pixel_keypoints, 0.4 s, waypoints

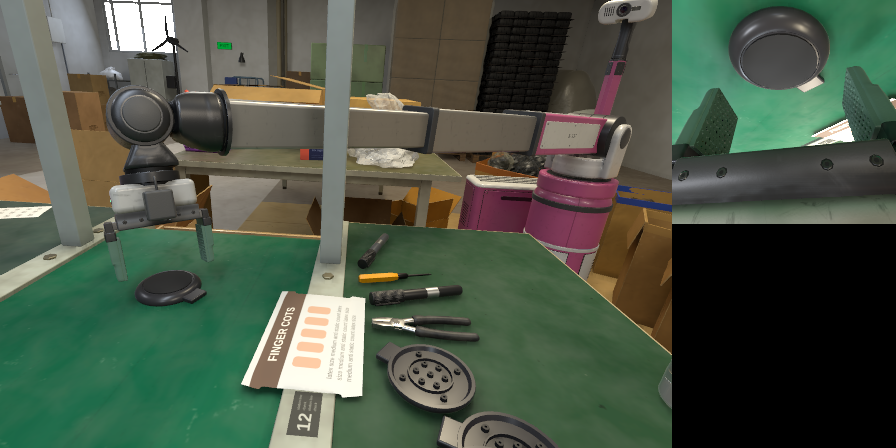R -228 49 473, 12 98 14, 82 -17 54, 94. Camera 269, 4 -93 -36

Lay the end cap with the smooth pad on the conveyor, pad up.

R303333478270483477365463480
